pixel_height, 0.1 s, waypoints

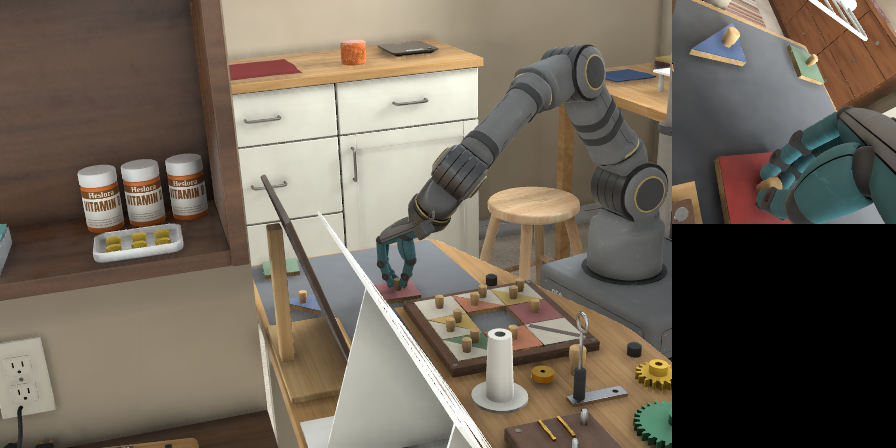R 61 542 1169, -1 100 0, -76 0 65, 5, tips 13 30 104, 20 47 106, 6 48 105. Base. Camera 568, -2 35 93, 100 7 0

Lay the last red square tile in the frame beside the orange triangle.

R397274033500501500495t501509497i499496498m500495498
